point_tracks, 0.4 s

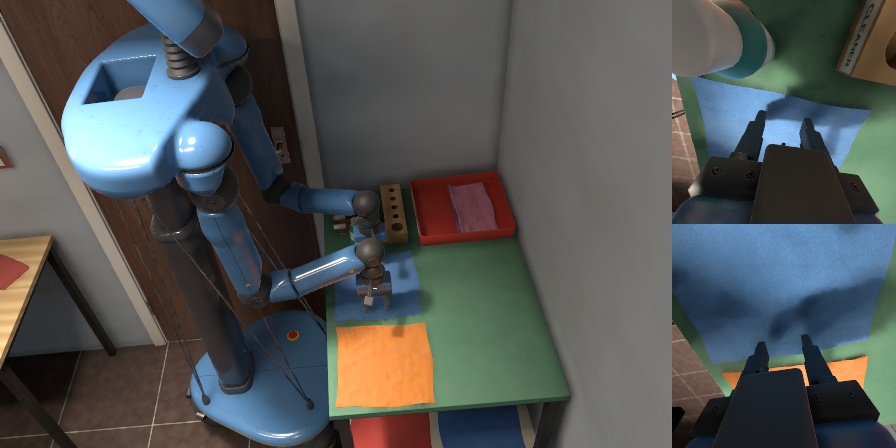R 115 234 1772, 11 71 69, 99 -10 -6, 48. L 112 102 1908, 11 71 69, 99 -11 -5, 50. Base. Camera 2217, -11 -71 -69
0: (372.3, 277.6, 1.689)
1: (363.4, 306.2, 1.774)
2: (387.2, 304.0, 1.770)
10: (368.4, 228.6, 1.825)
11: (382.8, 255.0, 1.906)
12: (360.1, 257.4, 1.910)
base: (0.000, 0.000, 0.000)

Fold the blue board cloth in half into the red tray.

0: (372.7, 281.0, 1.699)
1: (363.8, 309.3, 1.784)
2: (387.6, 307.1, 1.780)
10: (368.7, 232.0, 1.834)
11: (383.1, 258.1, 1.916)
12: (360.5, 260.5, 1.919)
